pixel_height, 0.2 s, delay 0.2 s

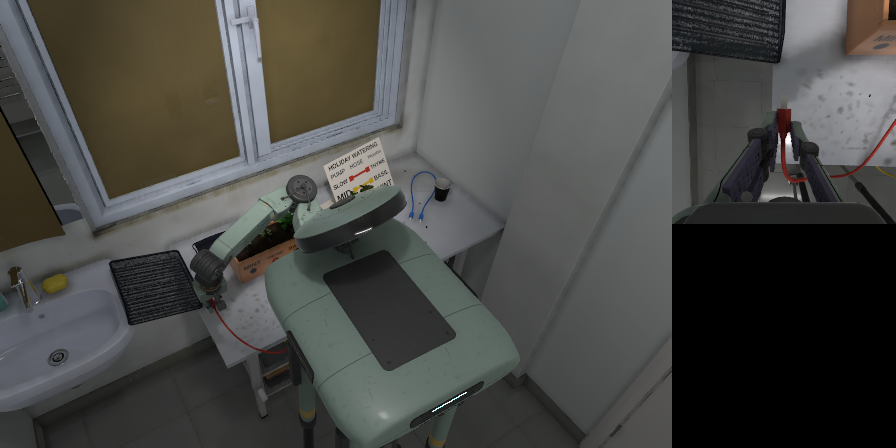R -374 1239 929, -14 96 23, 84 0 54, 15. Base. Camera 1404, 0 70 72, 100 0 0

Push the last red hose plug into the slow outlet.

R212302165500500500485 B487464487
